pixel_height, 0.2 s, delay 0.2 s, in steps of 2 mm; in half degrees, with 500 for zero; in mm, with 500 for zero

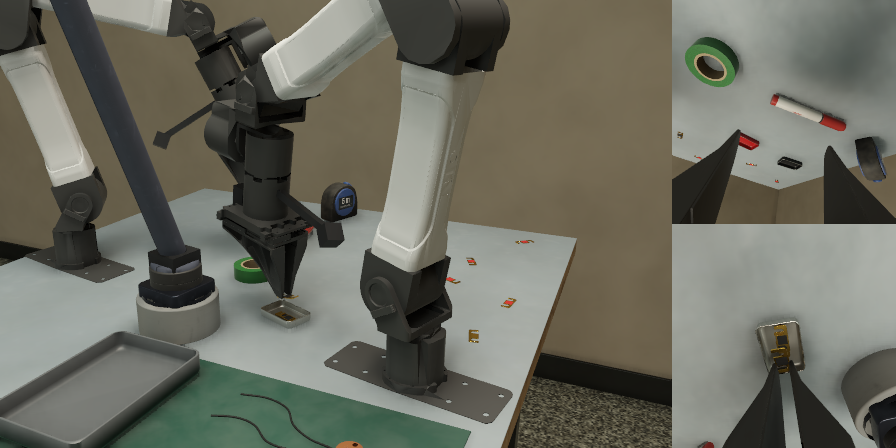R -66 330 757, -10 99 11, -69 1 -72, 11. L -142 248 1004, 44 90 -2, 0 2 100, 75. Camera 1173, 0 31 95, 100 0 0

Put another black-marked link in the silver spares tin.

R282289420500504499497 L246178462500500500500
